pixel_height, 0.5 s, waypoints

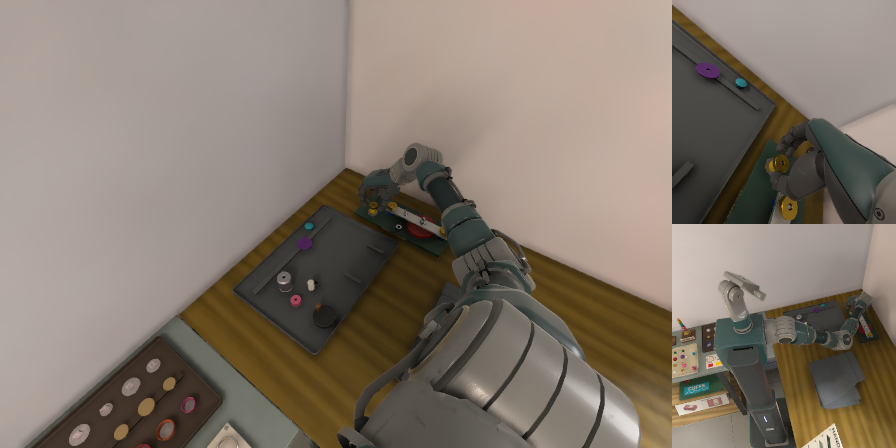R 110 627 637, 1 100 1, -82 0 57, 29, tips 15 26 124, 24 70 125, 7 69 125, -10 40 65, -21 39 59. Base. Head -46 48. Camera 683, 0 75 67, 100 0 0

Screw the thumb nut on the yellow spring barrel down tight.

R373203057500453501493t500498500i500494500m500494500r500500501l500500501 B500500500
